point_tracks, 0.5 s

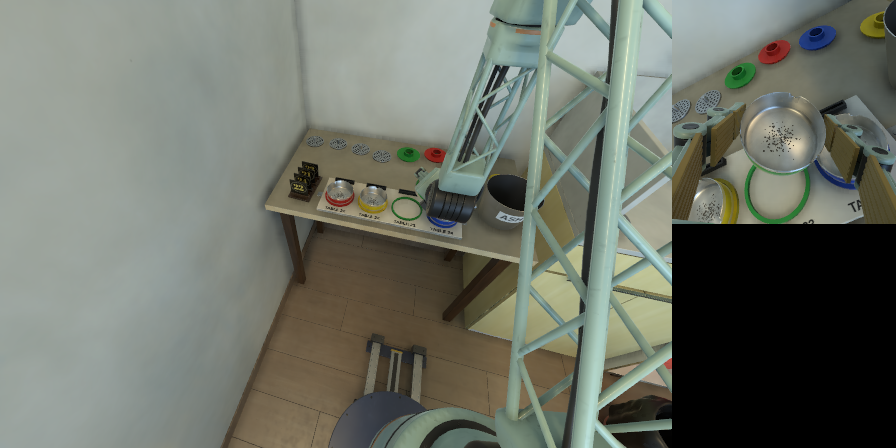R 331 -129 897, 24 -23 94, 71 71 0, 98. Base. Camera 758, 0 -62 -79
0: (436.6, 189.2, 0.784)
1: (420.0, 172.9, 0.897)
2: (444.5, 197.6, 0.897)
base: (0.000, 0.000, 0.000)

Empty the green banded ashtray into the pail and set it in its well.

0: (413.4, 197.9, 0.832)
1: (394.2, 194.8, 0.957)
2: (424.7, 200.3, 0.941)
